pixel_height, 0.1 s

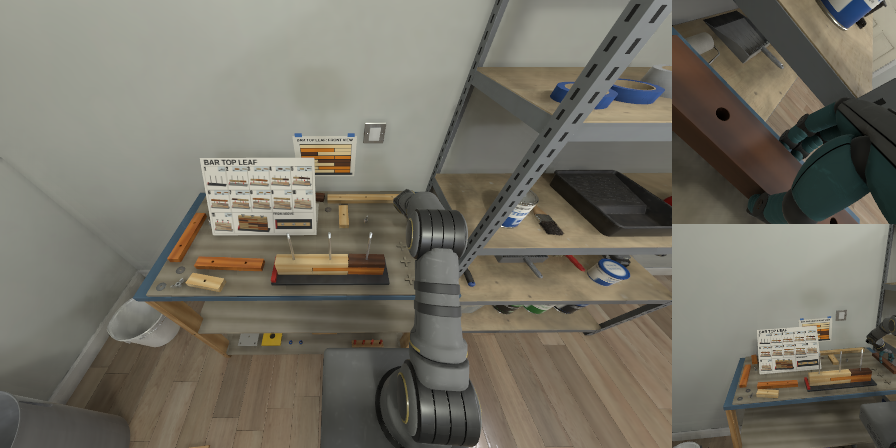R 323 647 534, 0 100 -1, 100 0 0, 35, tips 13 15 104, 18 62 105, 3 62 105. Base. Head 0 47. Camera 712, 0 73 68, 100 0 0

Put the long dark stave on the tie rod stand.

R415233092500488500486t502522495i500486497m500492498 B500500500
